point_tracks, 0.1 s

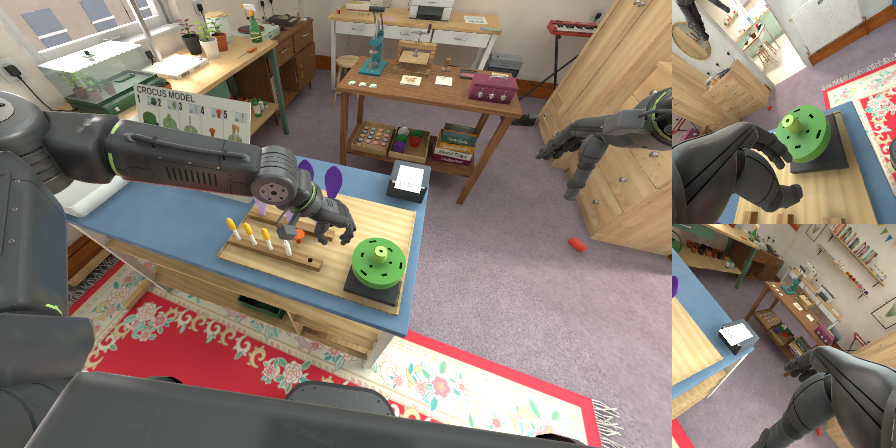R 358 -84 391, 0 62 79, 12 -78 61, 81, tips 13 -10 103, 18 89 104, 3 90 105, -11 90 102, -24 88 86. L -5 34 515, -5 62 78, -98 12 -16, 26, tips 13 -21 104, 19 -60 105, 5 -60 105, -8 -34 55, -18 -33 49. Base. Head 7 52. Camera 588, 0 -62 -79
0: (625.8, 94.6, 0.297)
1: (570.6, 193.2, 0.360)
2: (542.8, 152.7, 0.422)
3: (0.013, -0.010, 0.103)
4: (0.018, 0.089, 0.104)
5: (0.003, 0.090, 0.105)
6: (-0.011, 0.090, 0.102)
7: (-0.024, 0.088, 0.086)
10: (335.7, 199.7, 0.422)
11: (321.8, 240.3, 0.512)
12: (343.1, 237.5, 0.519)
13: (0.013, -0.021, 0.104)
14: (0.019, -0.060, 0.105)
15: (0.005, -0.060, 0.105)
16: (-0.008, -0.034, 0.055)
17: (-0.018, -0.033, 0.049)
base: (0.000, 0.000, 0.000)
head: (0.120, 0.902)

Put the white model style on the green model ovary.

0: (625.7, 94.6, 0.297)
1: (570.7, 193.2, 0.360)
2: (542.9, 152.7, 0.422)
10: (300.4, 200.6, 0.437)
11: (295.1, 239.6, 0.528)
12: (314.7, 236.8, 0.535)
13: (0.012, -0.022, 0.104)
14: (0.019, -0.058, 0.105)
15: (0.005, -0.058, 0.105)
